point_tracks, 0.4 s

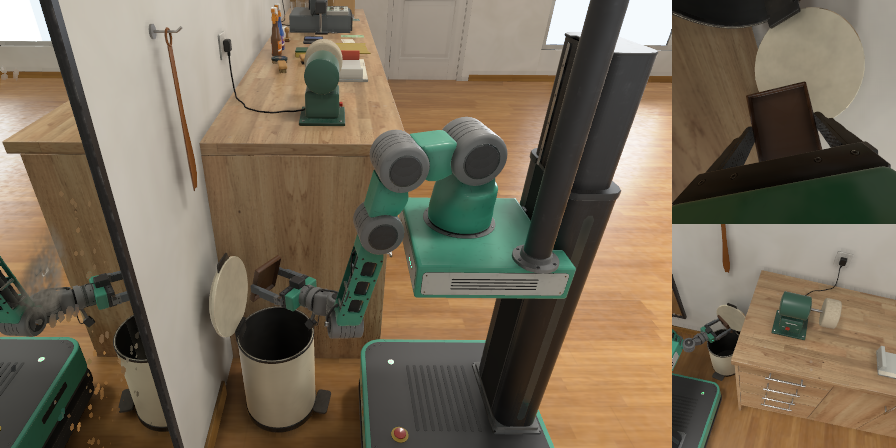R -205 168 1392, -82 -24 53, -57 40 -71, 99. Camera 1432, 1 -85 -53
0: (297.9, 291.6, 1.329)
1: (280.0, 269.7, 1.435)
2: (252.9, 289.1, 1.350)

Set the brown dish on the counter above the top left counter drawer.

0: (288.2, 276.1, 1.304)
1: (276.5, 258.8, 1.421)
2: (246.8, 266.1, 1.343)
